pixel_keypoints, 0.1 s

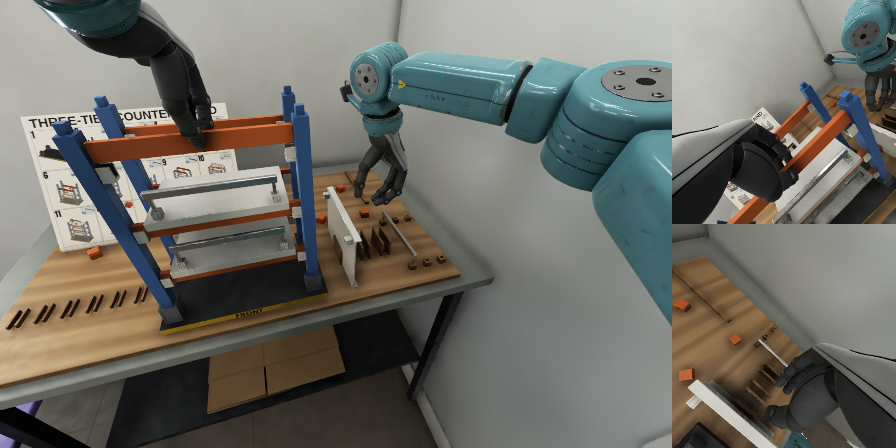R 66 -59 555, -43 78 45, 86 21 47, 27, tips 15 25 124, 21 68 125, 5 68 125. L -166 -103 329, 3 76 65, 20 64 -75, 2, tips 18 -40 121, 23 -58 122, 6 -57 120. Base. Head -16 38. Camera 1280, 0 -79 -61

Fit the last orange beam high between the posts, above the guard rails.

R563373500521449497542459502t500500500m500500500 L314186508360377511362368501t501480490i498511495m499509495 B500500500
